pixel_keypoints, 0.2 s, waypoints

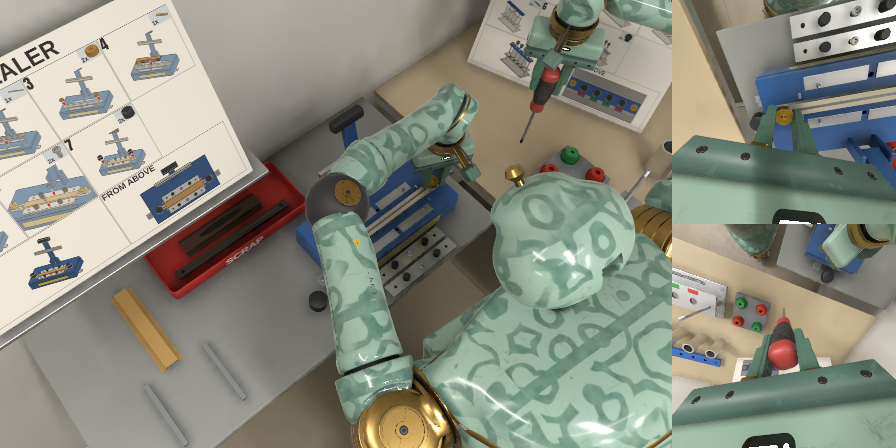R 362 -240 1066, 0 49 87, -95 -26 15, 29. L 190 -86 1212, 0 49 87, -96 24 -14, 22. Base. Camera 1096, 1 -49 -87

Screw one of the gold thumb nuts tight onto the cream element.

R730212501714292503701289499 L605378500590433501600430499 B500500500
